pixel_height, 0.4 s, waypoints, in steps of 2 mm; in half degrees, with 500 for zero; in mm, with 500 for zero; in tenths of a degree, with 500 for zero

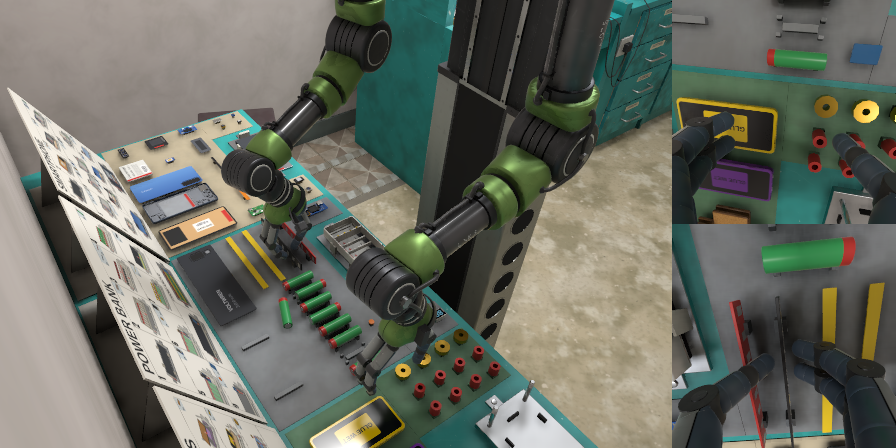R -90 837 858, 0 100 0, -83 0 -56, 16, tips 0 -17 145, 12 16 147, -12 16 147. L 105 787 526, -10 99 -8, 82 13 55, 88, tips 0 53 145, 12 -52 146, -12 -52 146. Base. Camera 1670, 1 67 74, 100 -2 0

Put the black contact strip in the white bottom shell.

R285244416500500501501t500499501i500500500m500500500 L393368442501499500501t500501500i500500500m500499500 B500500500
